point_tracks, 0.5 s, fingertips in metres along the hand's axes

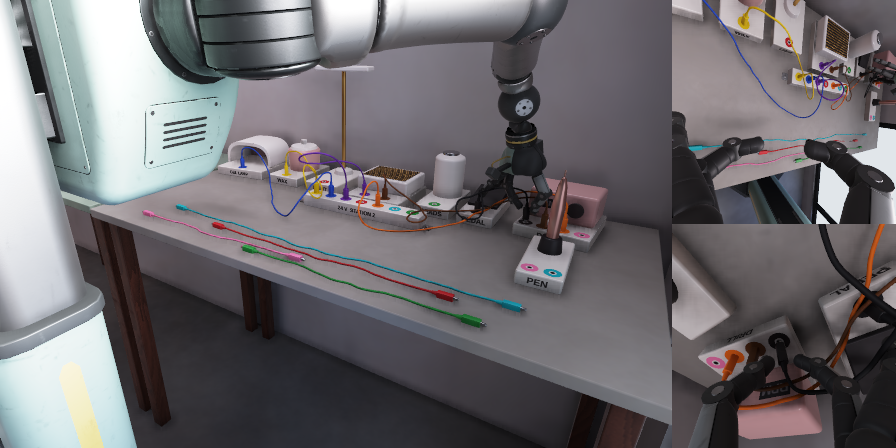R 422 -43 951, 27 83 48, -51 -30 81, 21, tips 0 -20 145, 23 102 129, 0 19 146, -23 103 129. L -275 -264 1035, 56 76 34, 73 -26 -63, 40, tips 0 30 129, 23 -103 129, 0 -28 131, -23 -102 130. Base. Camera 1180, -1 -92 -39
0: (521.6, 154.2, 0.894)
1: (533.3, 205.8, 0.934)
2: (517.4, 201.1, 0.967)
3 thumb: (0.000, -0.020, 0.145)
4 index: (0.023, 0.102, 0.129)
5 middle: (0.000, 0.019, 0.146)
6 ring: (-0.023, 0.103, 0.129)
10: (187.9, 70.2, 0.995)
11: (228.6, 108.4, 1.016)
12: (214.5, 118.9, 1.054)
13 thumb: (0.000, 0.030, 0.129)
14 index: (0.023, -0.103, 0.129)
15 middle: (0.000, -0.028, 0.131)
16 ring: (-0.023, -0.102, 0.130)
base: (0.000, 0.000, 0.000)

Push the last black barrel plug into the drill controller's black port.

0: (515.3, 149.4, 0.905)
1: (531.9, 200.8, 0.936)
2: (515.8, 198.0, 0.970)
3 thumb: (0.000, -0.019, 0.145)
5 middle: (0.000, 0.019, 0.147)
10: (187.7, 70.1, 0.995)
11: (228.5, 108.3, 1.016)
12: (214.3, 118.9, 1.054)
13 thumb: (0.000, 0.030, 0.130)
14 index: (0.023, -0.102, 0.129)
16 ring: (-0.023, -0.103, 0.129)
